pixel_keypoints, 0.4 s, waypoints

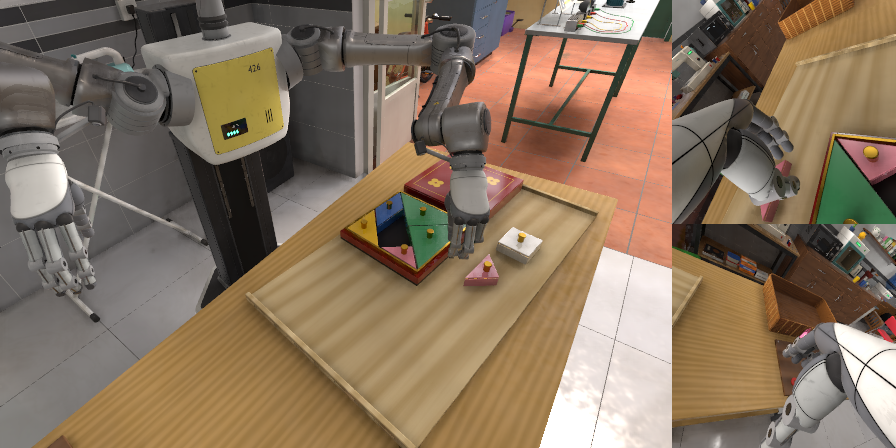R -368 43 561, 5 77 63, 36 58 -73, 104, tips 9 -10 133, 25 112 135, 6 113 135, -11 113 131. L 237 40 761, 3 78 62, 2 -62 78, 31, tips 15 -27 134, 26 -74 135, 7 -74 135, -11 -44 71. Camera 609, -5 -78 -63

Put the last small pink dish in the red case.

R209441500i500500500m500500500 L665469479649531480654554486t500500500i500500500m500500500r500500500
